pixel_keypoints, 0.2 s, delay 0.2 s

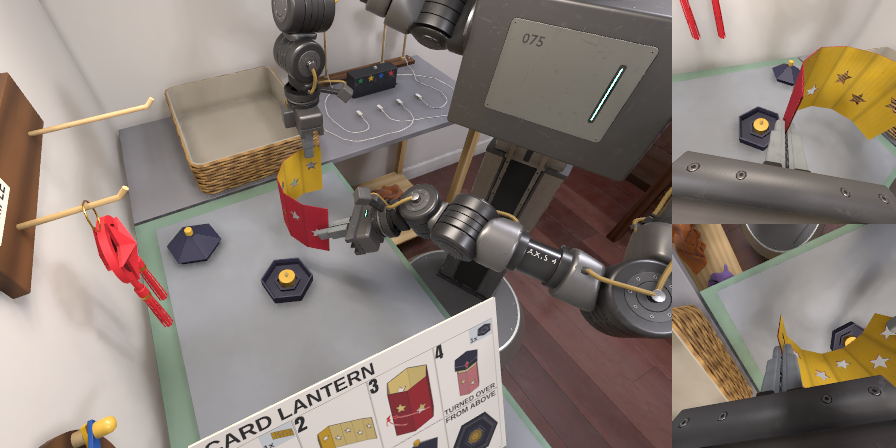R -62 -162 791, 2 65 76, 32 71 -63, 1. L -22 16 717, -84 18 52, 23 -74 63, 1. Base. Camera 717, -1 -65 -76

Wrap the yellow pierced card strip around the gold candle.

R478335465481406467480412471 L535497500483513490482522496 B500500500
